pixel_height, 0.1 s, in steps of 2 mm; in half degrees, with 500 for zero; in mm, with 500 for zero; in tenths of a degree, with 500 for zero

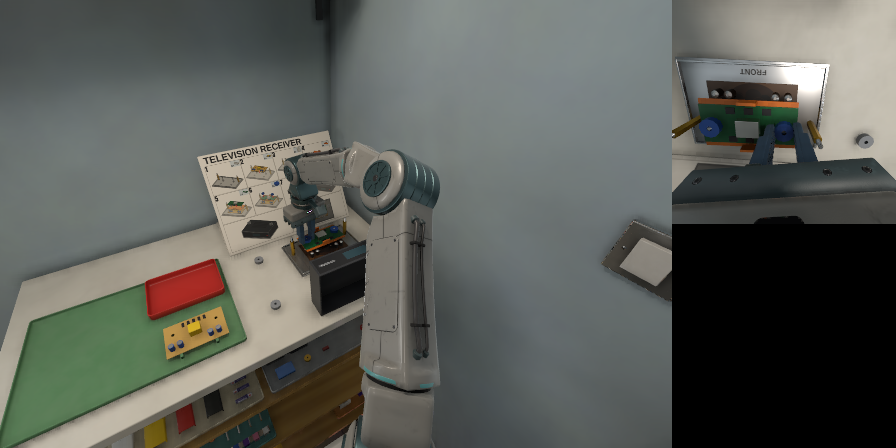R -87 575 684, 0 100 0, -77 0 -64, 23. Base. Camera 1484, 0 61 79, 100 0 0

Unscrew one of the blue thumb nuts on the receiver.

R306237454500437499496 B500500500
